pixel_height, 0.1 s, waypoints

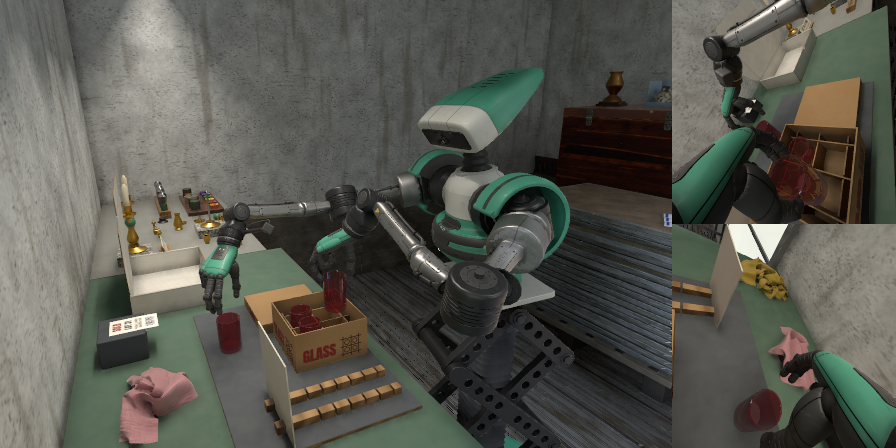R -284 506 1012, 1 100 0, -34 0 -94, 73, tips 15 3 124, 24 91 125, 6 91 126, -10 40 66, -22 39 59. L -14 442 1004, 0 100 0, 93 0 -36, 51, tips 15 -13 125, 24 -80 126, 6 -79 125, -10 -43 56, -22 -42 51. Base. Camera 651, -1 29 96, 100 2 0

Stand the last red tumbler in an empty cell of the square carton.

R226314106500501500499t500500500i500500500m500500500r500499500l500500500 L334294157500500500485t501489499i499506500m500504499r500500500l501501501 B501500500
